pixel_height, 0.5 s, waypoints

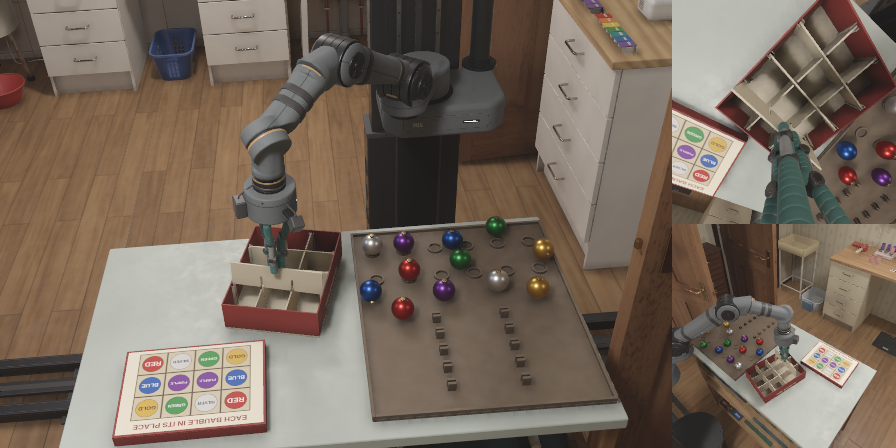R -169 1036 1223, -3 100 1, 19 0 98, 8. Base. Camera 1164, -3 61 79, 100 4 0

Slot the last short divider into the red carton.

R274276093499500496499
